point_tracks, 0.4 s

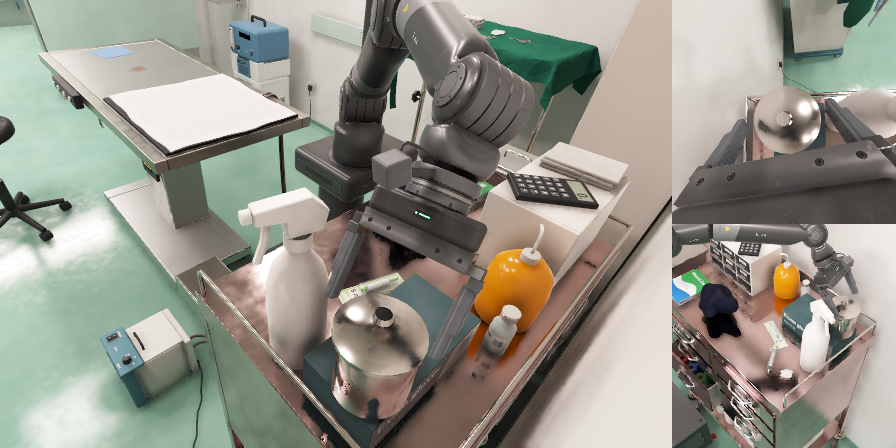R 49 91 390, -39 91 12, -82 -40 41, 110. Camera 1403, 7 -78 -62
0: (433.3, 203.6, 0.376)
1: (443.6, 347.8, 0.363)
2: (330.9, 283.2, 0.417)

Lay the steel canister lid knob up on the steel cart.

0: (433.5, 203.9, 0.376)
1: (423.6, 336.5, 0.372)
2: (347.0, 292.5, 0.408)
